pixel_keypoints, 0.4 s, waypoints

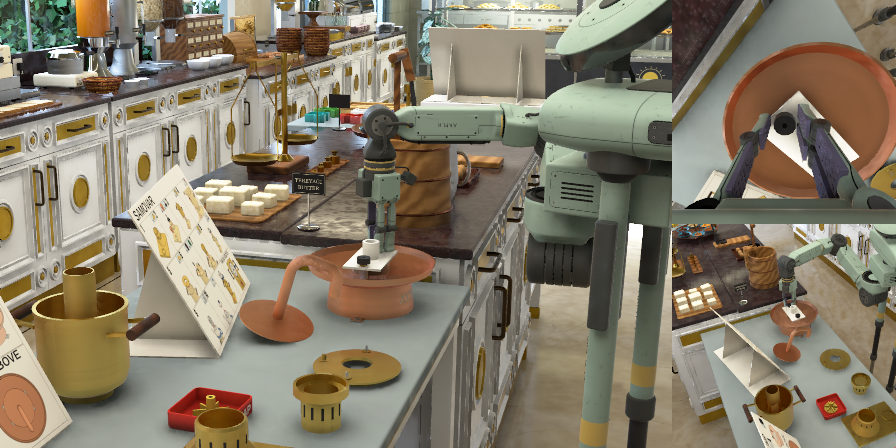R 87 36 2064, -1 97 25, 48 22 -85, 34. Base. Camera 668, 0 -97 -25

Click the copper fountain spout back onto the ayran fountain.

R543426497531508496551516500 B500500500
